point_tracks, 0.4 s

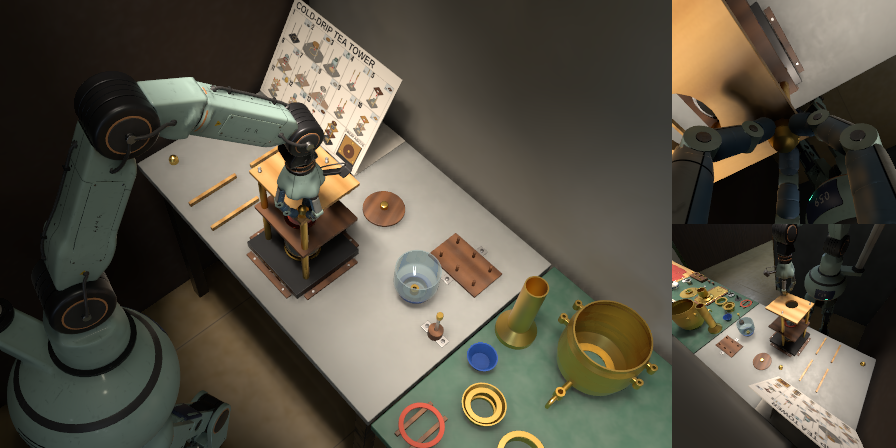R -70 -31 1499, -1 56 83, -36 77 -52, 18, tips 0 -17 145, 16 4 145, -12 13 145. Base. Camera 2256, 1 -56 -83
0: (299.9, 173.1, 1.400)
1: (305.3, 201.3, 1.509)
2: (298.3, 215.2, 1.489)
3: (0.000, -0.017, 0.145)
4: (0.016, 0.004, 0.145)
5: (-0.012, 0.013, 0.145)
base: (0.000, 0.000, 0.000)

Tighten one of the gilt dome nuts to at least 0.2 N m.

0: (299.9, 173.1, 1.400)
1: (305.0, 202.0, 1.508)
2: (298.7, 214.6, 1.490)
3: (0.001, 0.006, 0.131)
4: (-0.019, 0.002, 0.124)
5: (0.008, -0.020, 0.122)
